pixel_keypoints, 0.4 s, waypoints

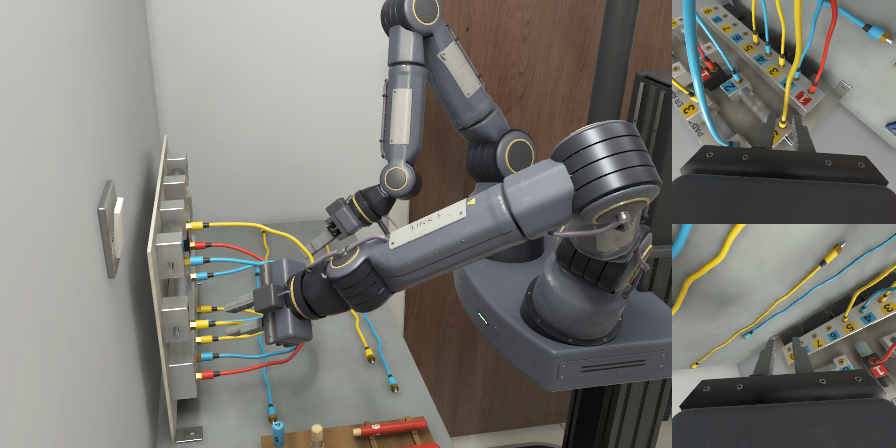R -51 51 1343, -77 59 24, -24 9 -97, 23. L -144 136 993, -79 31 53, 11 92 -37, 23. Base. Camera 727, 0 -91 -42

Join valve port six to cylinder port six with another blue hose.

R493491509462530537448535545 L539581524475648513470607516 B500500500
